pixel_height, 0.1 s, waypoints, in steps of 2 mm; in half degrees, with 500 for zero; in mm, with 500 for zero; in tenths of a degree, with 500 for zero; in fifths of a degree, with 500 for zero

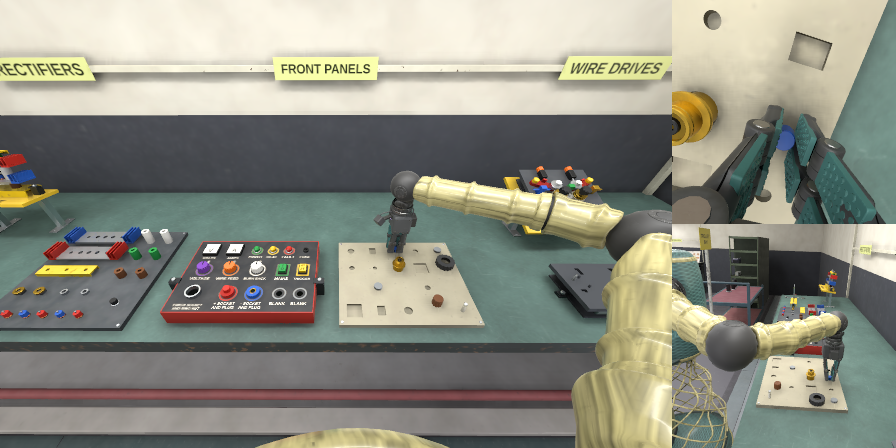R 198 604 655, 0 100 0, 0 0 100, 14. Base. Head -12 38. Camera 1442, 0 61 79, 100 0 0

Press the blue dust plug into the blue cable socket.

R394242427500499499486 B500500500 E504500
